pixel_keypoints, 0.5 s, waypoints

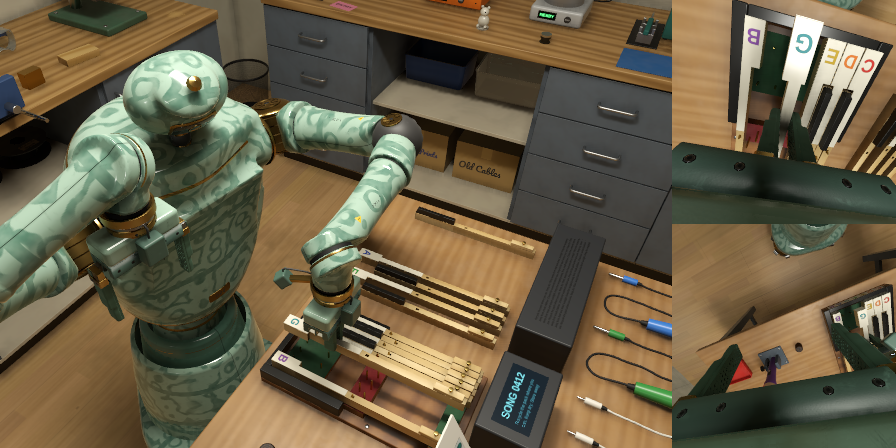R -262 88 812, 0 75 66, 64 -51 57, 110. L -4 202 996, 1 75 66, 50 -58 65, 11. Base. Camera 1707, -1 -75 -66

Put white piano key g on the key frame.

R298496501 L495610505499672500493684507 B500500500
